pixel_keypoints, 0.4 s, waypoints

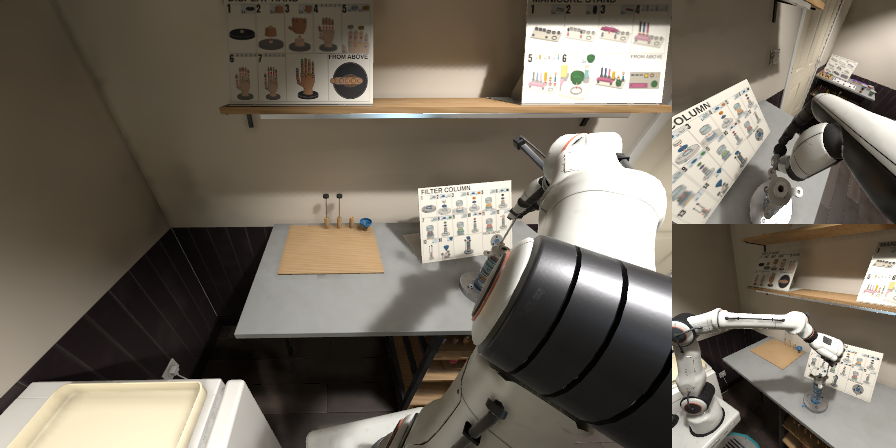R 542 -34 657, -5 52 85, 95 -25 21, 10, tips 22 44 177, 22 86 178, 9 64 89, -14 61 79, -31 59 72. Base. Camera 1553, 0 -82 -57

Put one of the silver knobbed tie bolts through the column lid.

R705464546671500543678500535t501511497i502491497m500500500r500500500l501500500 B500500500
